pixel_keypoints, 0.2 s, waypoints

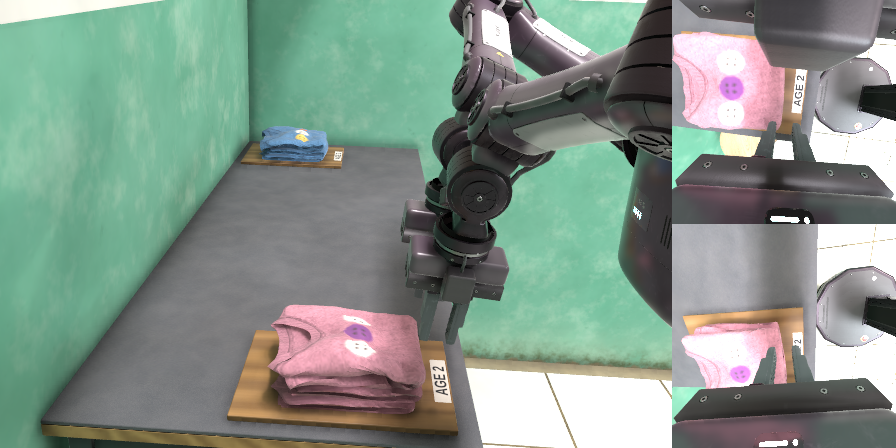R 133 92 916, -14 92 37, 99 15 0, 22. L 127 132 811, -13 85 51, 99 14 1, 22. Base. Camera 1317, 3 -93 -37

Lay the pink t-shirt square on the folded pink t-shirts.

R611468496574581496614591496 L623526495623652496579641495 B500499500
